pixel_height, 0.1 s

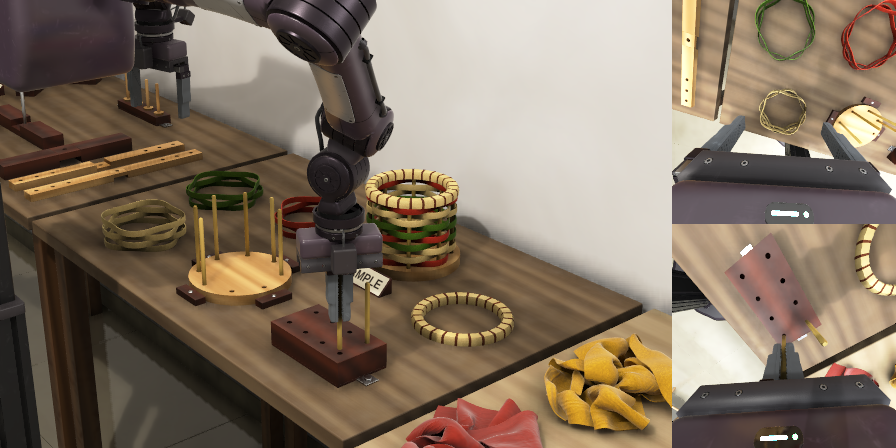R 0 714 1382, 0 100 0, 98 0 18, 6. L -321 584 1939, 0 100 0, 80 0 -60, 110. Base. Camera 821, 0 39 92, 100 1 0

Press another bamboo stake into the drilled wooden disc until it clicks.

R332283143500500500494 L158104237 B500500500
